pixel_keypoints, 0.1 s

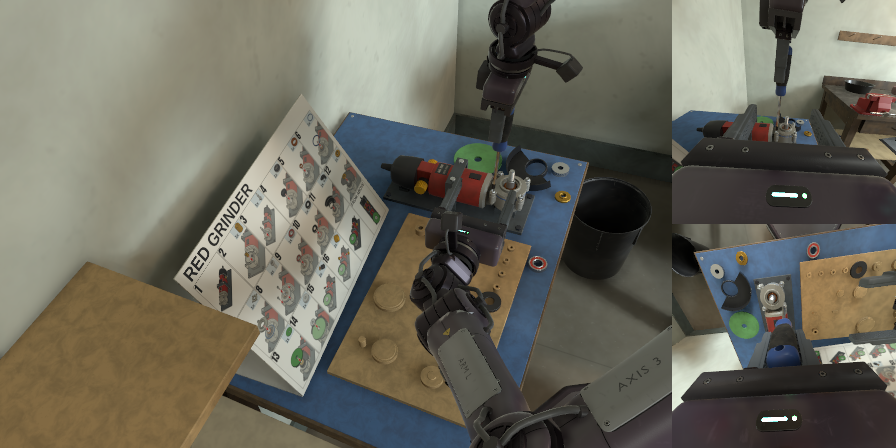R 273 -162 993, 8 63 77, -46 71 -54, 33. L 235 -49 947, 43 -72 55, 90 26 -36, 75. Base. Camera 898, -12 -65 -75

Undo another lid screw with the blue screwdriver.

R673269504663352495659363512 L622535500 B500500500
